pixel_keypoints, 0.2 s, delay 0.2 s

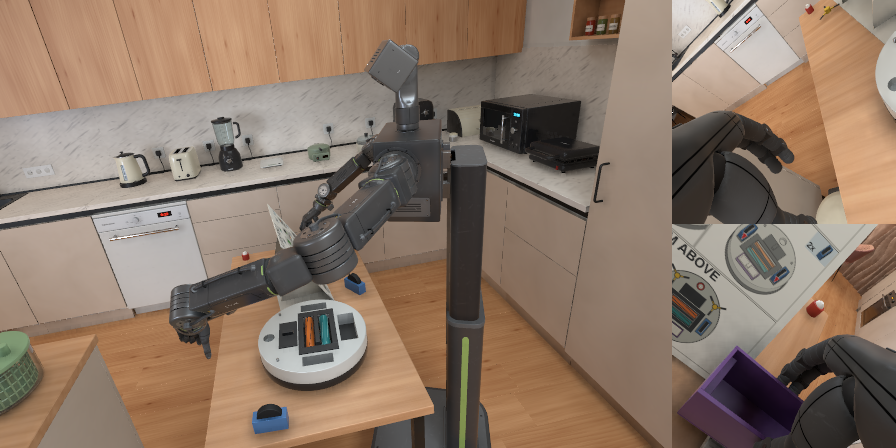R -110 39 1763, 10 91 41, -97 19 -17, 42, tips 11 11 105, 19 66 105, 5 66 104, -9 36 47, -18 35 43. L -304 285 902, 10 91 41, 51 30 -80, 45, tips 12 -10 105, 20 -68 106, 5 -68 105, -9 -34 55, -18 -33 50. Base. Camera 1661, -11 -91 -41

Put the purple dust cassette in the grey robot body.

R471479501480513501469516502t505537489i499483496m500484495r500500500l500500500 L356618501373694497366669503t500500500i500500500m500500500r500500499l500500500 B500500500
